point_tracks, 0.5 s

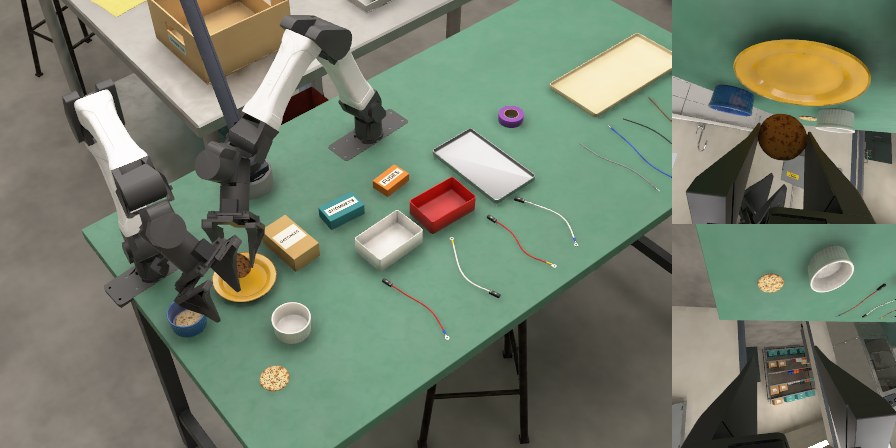R -193 135 1518, 71 65 25, 42 -69 60, 68. L -193 74 1718, -1 99 -11, 100 0 -9, 54. Camera 1367, -6 -68 -73
0: (170.9, 256.3, 1.488)
1: (210.7, 320.2, 1.492)
2: (236.0, 282.5, 1.545)
10: (238.2, 200.1, 1.732)
11: (255.3, 260.9, 1.715)
12: (218.2, 260.6, 1.722)

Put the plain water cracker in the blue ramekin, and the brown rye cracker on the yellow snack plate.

10: (242.4, 212.2, 1.749)
11: (258.8, 272.7, 1.736)
12: (222.8, 272.1, 1.742)
